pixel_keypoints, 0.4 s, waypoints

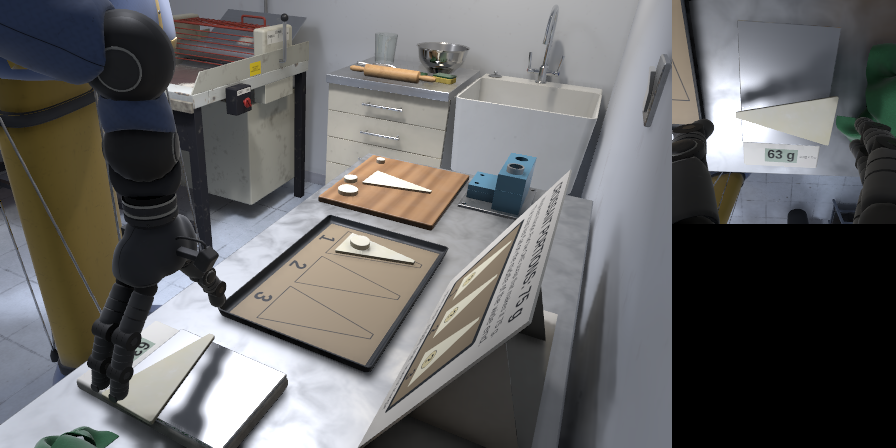R -221 148 684, -4 88 47, -47 40 -79, 152, tips 0 -99 172, 15 98 174, -15 97 174. Camera 549, 4 -88 -47

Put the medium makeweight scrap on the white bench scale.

R333537526383602522294708526t500507504i500488504m500493504
